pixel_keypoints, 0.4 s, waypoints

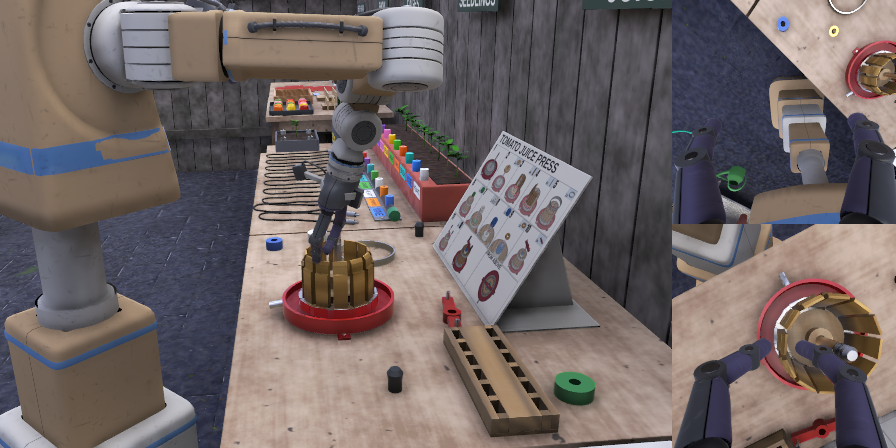R -22 46 1117, -24 86 45, 41 -33 85, 24, tips 0 -21 146, 0 20 147. L -261 -303 1305, 2 95 31, 76 19 -62, 126, tips 0 75 146, 0 -74 147. Base. Camera 533, -2 -95 -31

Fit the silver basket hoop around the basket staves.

R510404500499529449500479537t500447500i500553500 L367185500395279500350275500 B500500500
